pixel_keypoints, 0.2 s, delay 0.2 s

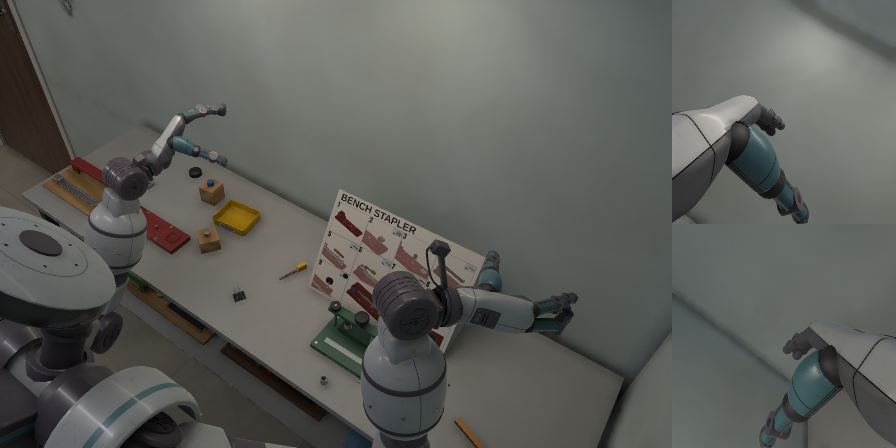R 330 99 959, 60 -32 74, 76 53 -39, 119, tips 21 -14 152, 34 129 154, 9 130 155. L -292 -225 1402, 96 -1 26, 10 94 -34, 119, tips 21 14 152, 34 -129 154, 9 -130 154. Base. Camera 1250, 1 -71 -71

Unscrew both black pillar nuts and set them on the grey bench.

R663629500t500500500i499500500m500500500 L348359474398405471400329469t500500500i500500500m500500500 B500500500
